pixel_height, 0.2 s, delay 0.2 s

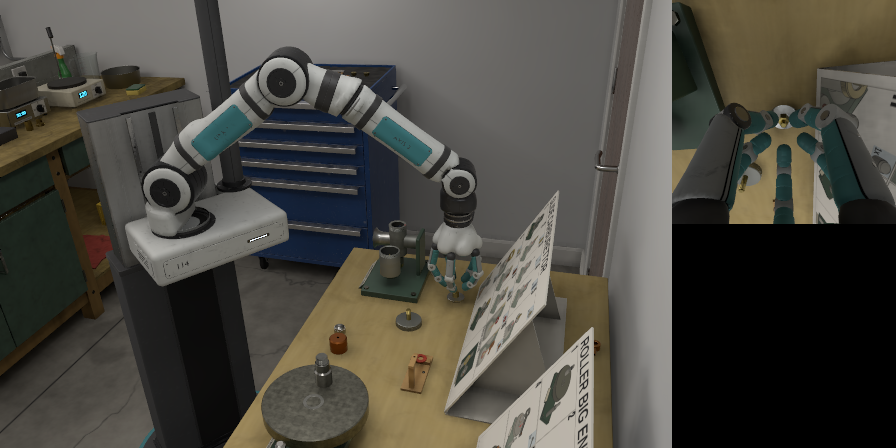R 217 779 1184, 0 100 0, 18 0 -98, 31, tips 0 -24 146, 22 -8 146, 14 19 146, -14 19 146, -22 -7 146. Base. Camera 831, -3 46 89, 100 7 0

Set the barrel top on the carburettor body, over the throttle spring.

R455289025500500500501t500500500i500500500m500500500r500500500l499499500
